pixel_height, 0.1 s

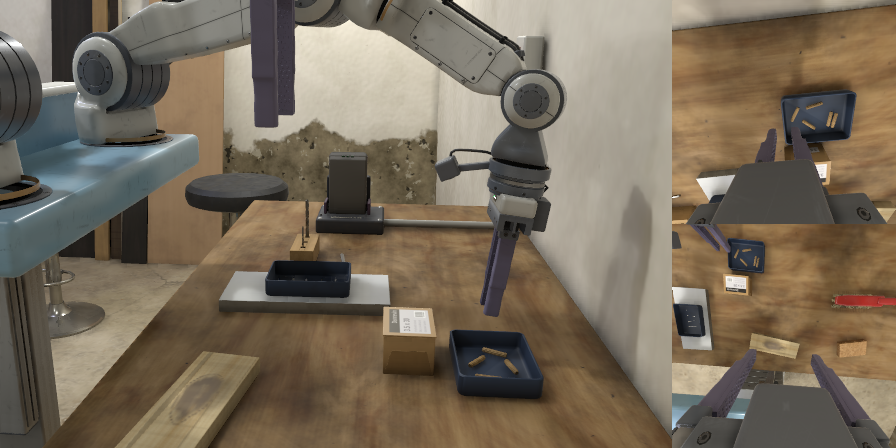R -50 52 553, 0 100 0, -8 0 -100, 80. L 190 302 742, -13 99 1, -9 0 -100, 21. Camera 367, 0 27 96, 100 -1 0

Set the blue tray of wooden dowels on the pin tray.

R275105315 L490302063500500500500
